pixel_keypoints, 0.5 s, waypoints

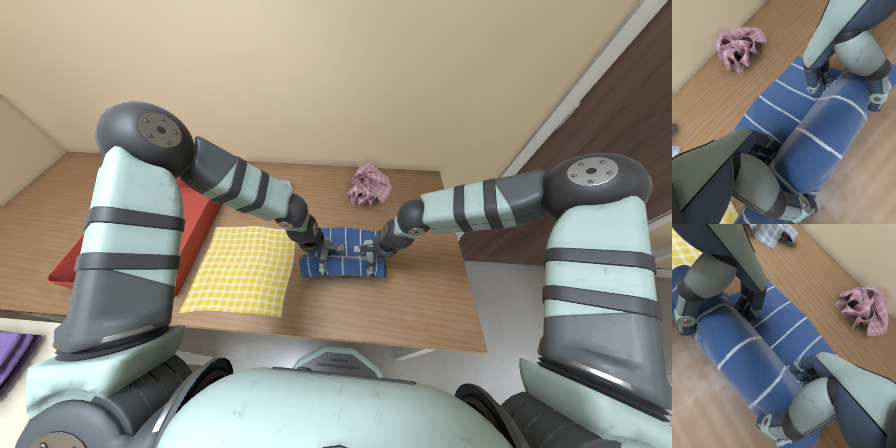R 87 125 655, -16 87 47, -10 -48 87, 45, tips 12 11 104, 17 70 105, 3 67 105, -11 63 102. L -29 118 658, 9 88 46, -19 47 -86, 54, tips 13 -3 104, 17 -69 105, 3 -69 105, -11 -66 103. Base. Head 5 55. Camera 641, 0 -57 -82

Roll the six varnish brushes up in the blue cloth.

R537500544531565502526554490t502518497i500489499m501494499r500498500 L485495542487562500491549490t501479499i500508500m501507499r501503499
